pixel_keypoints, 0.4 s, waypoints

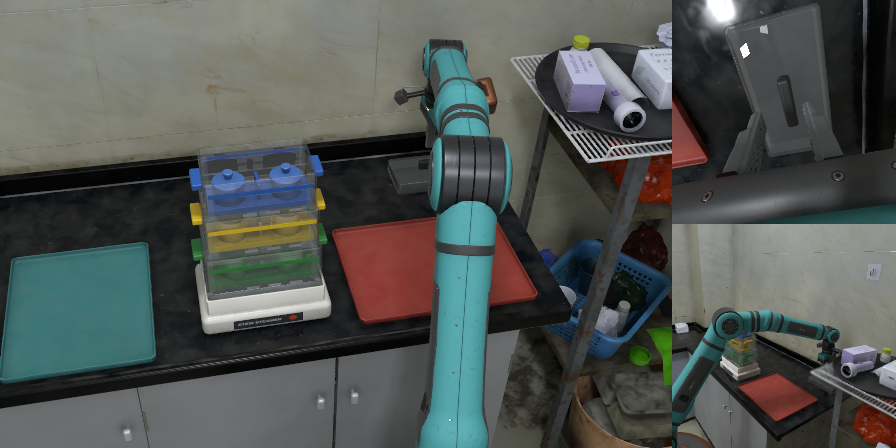R 220 -171 1876, -3 77 64, -22 -63 74, 38. Base. Camera 1893, 2 -76 -65

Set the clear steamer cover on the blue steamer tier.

R599341517598418516590396516 B500500500
